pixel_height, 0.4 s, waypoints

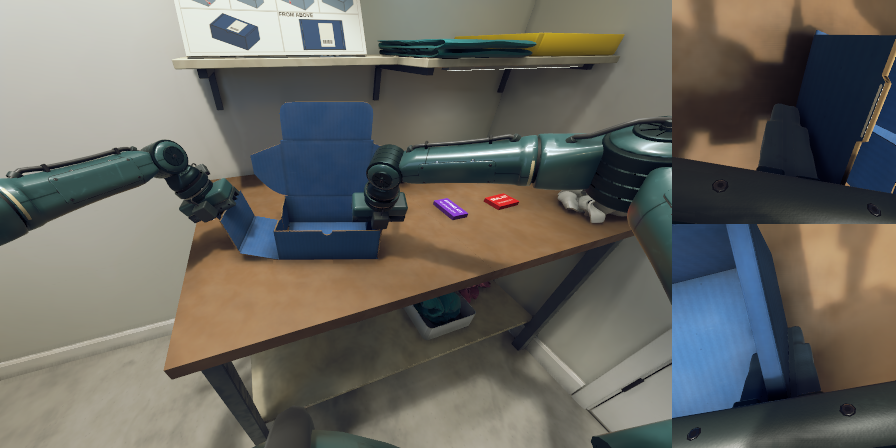R 91 369 472, 0 94 33, 100 -1 1, 9. L -233 356 469, 41 89 18, 91 -42 0, 0. Base. Head -9 36. Camera 393, 0 59 81, 100 0 0

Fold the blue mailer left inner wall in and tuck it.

R371232020502500501498 L249213078500500500516 B500500500 E502500
